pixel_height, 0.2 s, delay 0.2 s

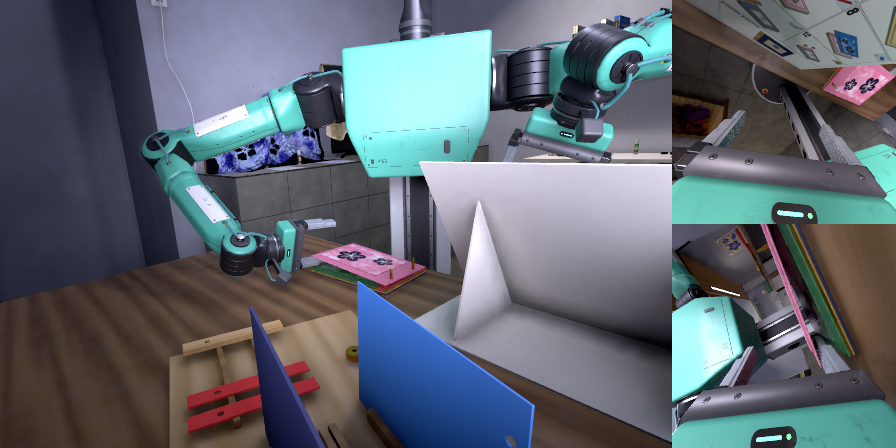R -37 236 834, 86 7 50, -21 95 23, 84. L 337 106 625, -12 89 45, -84 -33 43, 110. Base. Camera 312, -2 23 97, 100 7 0

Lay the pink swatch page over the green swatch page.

R313225113500501502460 L538186206 B500500500
